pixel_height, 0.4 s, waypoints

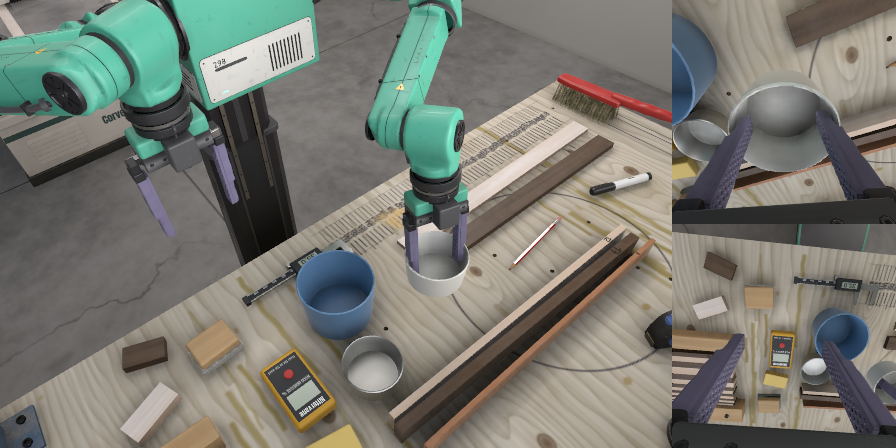R -211 444 443, 0 100 0, 80 0 60, 80. L 110 623 480, 6 99 -14, 94 0 35, 65. Camera 747, -6 74 67, 100 8 0

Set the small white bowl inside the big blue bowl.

R199209303500500500500 L374255147500500500506
